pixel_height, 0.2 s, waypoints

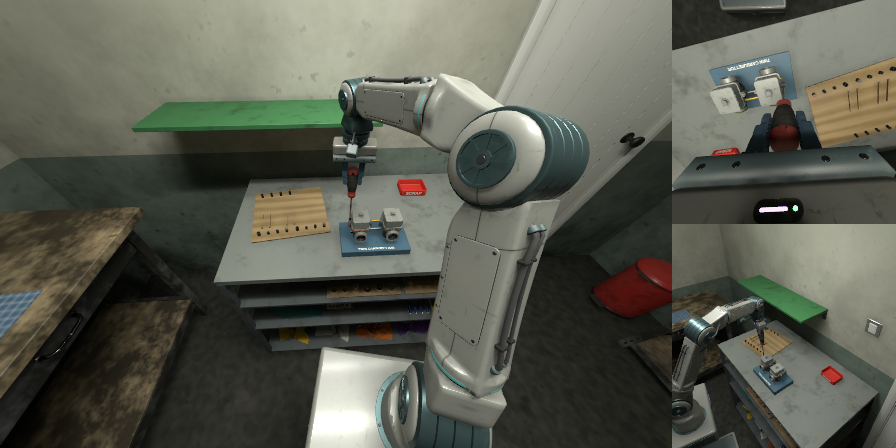R 49 382 549, 0 100 5, -100 0 7, 31. Camera 672, 0 72 69, 100 0 0

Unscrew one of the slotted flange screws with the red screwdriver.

R353179288501441500491
